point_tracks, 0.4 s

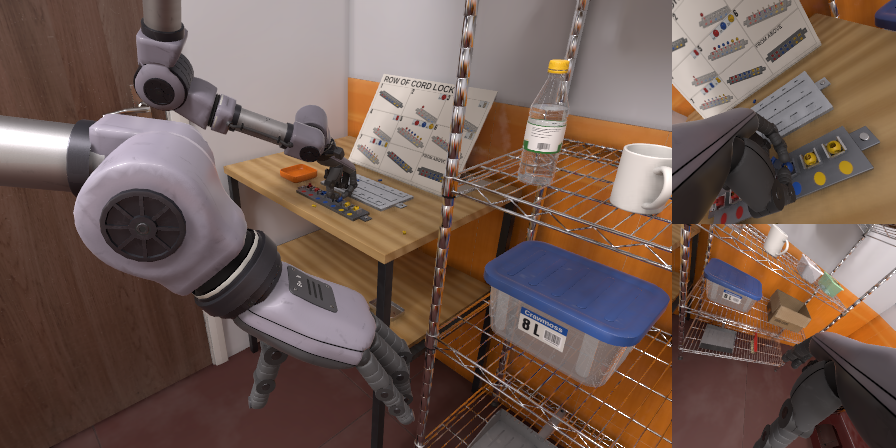R -9 144 385, 1 89 45, 98 -9 15, 96, tips 15 -12 123, 26 105 124, 5 106 125, -16 106 122, -40 102 103. L 10 -65 1120, -7 92 39, -66 25 -71, 0, tips 15 -34 108, 22 -54 110, 5 -44 67, -12 -41 59, -27 -39 53. Base. Camera 1273, -1 -89 -45
0: (321.3, 271.9, 0.330)
1: (258.6, 394.9, 0.376)
2: (387.8, 376.1, 0.394)
3: (0.015, -0.012, 0.123)
4: (0.026, 0.105, 0.124)
5: (0.005, 0.106, 0.125)
6: (-0.016, 0.106, 0.122)
7: (-0.040, 0.102, 0.103)
10: (342.5, 152.3, 1.073)
11: (336.2, 198.6, 1.113)
12: (341.3, 197.0, 1.127)
13: (0.015, -0.034, 0.108)
14: (0.022, -0.054, 0.110)
15: (0.005, -0.044, 0.067)
16: (-0.012, -0.041, 0.059)
17: (-0.027, -0.039, 0.053)
base: (0.000, 0.000, 0.000)

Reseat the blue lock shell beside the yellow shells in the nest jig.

0: (321.2, 272.2, 0.331)
1: (258.6, 395.1, 0.376)
2: (387.7, 376.3, 0.394)
10: (346.5, 148.7, 1.057)
11: (336.2, 193.8, 1.107)
12: (341.2, 192.0, 1.122)
13: (0.016, -0.039, 0.106)
14: (0.022, -0.051, 0.108)
16: (-0.011, -0.041, 0.060)
17: (-0.027, -0.039, 0.054)
